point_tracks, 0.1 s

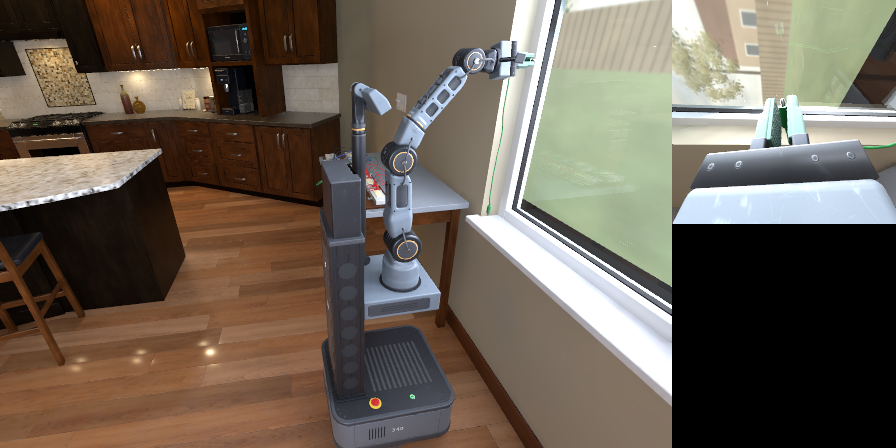R 572 -491 1023, 98 -8 16, 4 98 20, 11. Base. Camera 1499, -4 -89 -45
0: (488.7, 60.0, 1.004)
1: (525.4, 54.3, 1.020)
2: (524.7, 65.5, 1.026)
base: (0.000, 0.000, 0.000)

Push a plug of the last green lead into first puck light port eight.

0: (490.0, 52.1, 0.994)
1: (527.0, 48.4, 1.010)
2: (526.5, 55.8, 1.015)
